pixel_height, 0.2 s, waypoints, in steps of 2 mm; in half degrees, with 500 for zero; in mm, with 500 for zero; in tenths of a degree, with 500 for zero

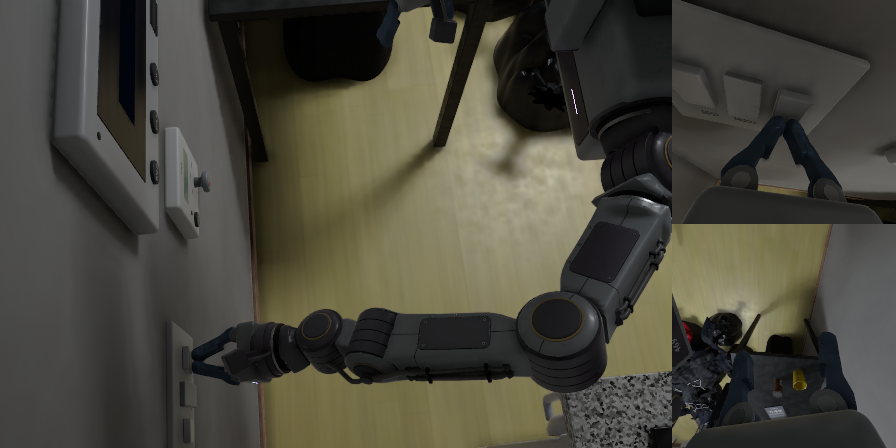R 96 737 527, 0 100 -1, -90 -1 -44, 72. L -182 907 127, -92 38 -8, -8 0 100, 0. Base. Camera 1899, -1 94 33, 100 1 0

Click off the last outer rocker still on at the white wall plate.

R414021582 L214359498500500500500 B500500500
